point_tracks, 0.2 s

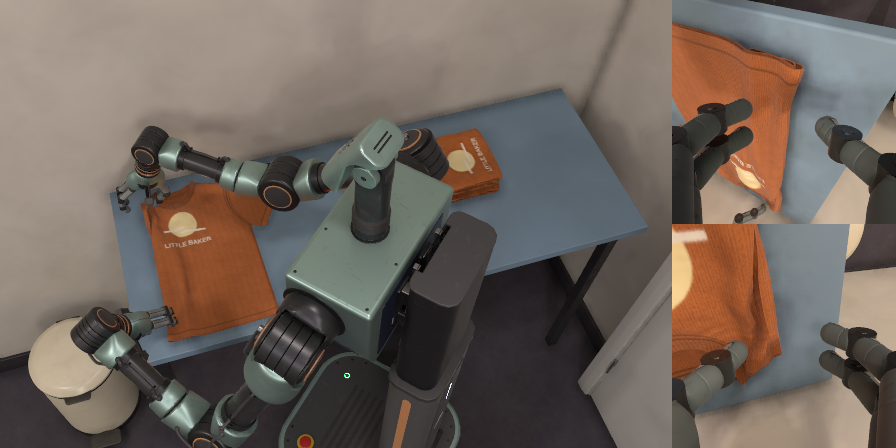R -486 -52 1900, -30 53 80, -92 8 -39, 54, tips 0 -36 146, 12 35 147, -12 35 147. L -401 227 1709, 30 8 95, -86 46 23, 46, tips 0 32 146, 12 -31 147, -12 -31 147. Base. Camera 1616, 1 -55 -84
0: (145.3, 174.6, 1.804)
1: (155.5, 201.4, 1.914)
2: (125.5, 203.3, 1.886)
3: (0.000, -0.036, 0.146)
4: (0.012, 0.035, 0.147)
5: (-0.012, 0.035, 0.147)
10: (126.8, 326.6, 1.595)
11: (144.8, 330.5, 1.716)
12: (168.5, 317.8, 1.701)
13: (0.000, 0.032, 0.146)
14: (0.012, -0.031, 0.147)
15: (-0.012, -0.031, 0.147)
base: (0.000, 0.000, 0.000)

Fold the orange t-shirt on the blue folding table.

0: (143.8, 171.1, 1.791)
1: (155.9, 198.5, 1.901)
2: (124.6, 201.0, 1.873)
3: (0.000, -0.037, 0.146)
4: (0.012, 0.036, 0.147)
5: (-0.012, 0.036, 0.147)
10: (127.8, 325.3, 1.584)
11: (142.9, 329.4, 1.707)
12: (170.5, 314.9, 1.691)
13: (0.000, 0.037, 0.146)
14: (0.012, -0.036, 0.147)
15: (-0.012, -0.036, 0.147)
